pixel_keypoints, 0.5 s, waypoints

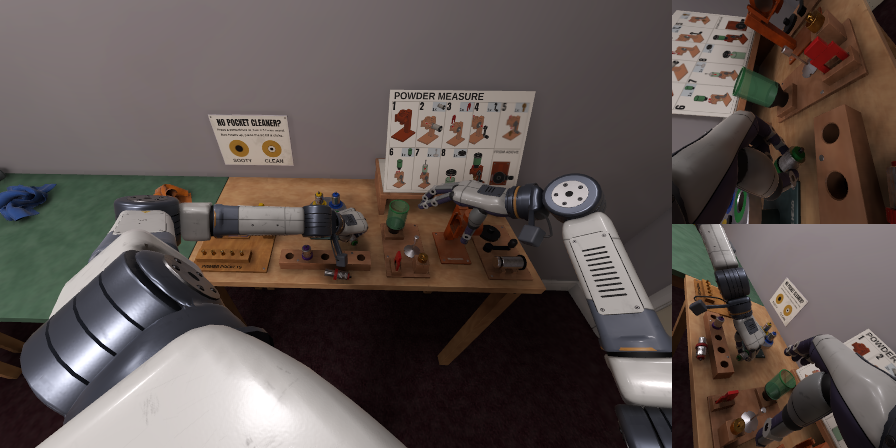R 242 -6 594, -26 48 84, -71 -68 18, 96, tips 15 -12 123, 21 106 124, 4 106 125, -13 107 122, -28 104 102. L 47 39 809, -5 36 93, -91 38 -19, 9, tips 15 -29 124, 16 -64 125, 7 -44 67, -10 -40 59, -21 -40 54. Base. Head 42 47. Camera 1484, 0 -69 -73

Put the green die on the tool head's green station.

R645447499 L516480436521509442523500443t502482494i502518494m500499496r499498497l500498497 B500500500 E499500
